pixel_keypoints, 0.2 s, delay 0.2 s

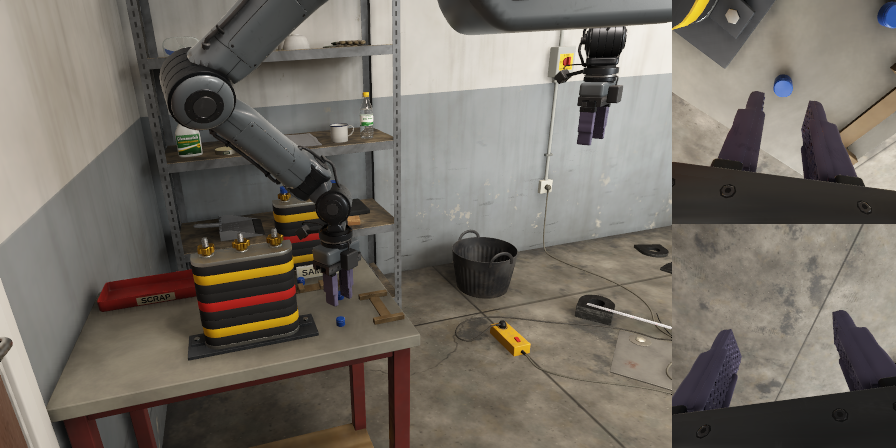R 591 -203 1072, 5 93 36, 70 -29 65, 76. L 7 154 998, 5 93 35, 71 -28 65, 33. Base. Camera 573, -5 -93 -36

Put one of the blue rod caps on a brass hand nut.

L499542508511610507494625508
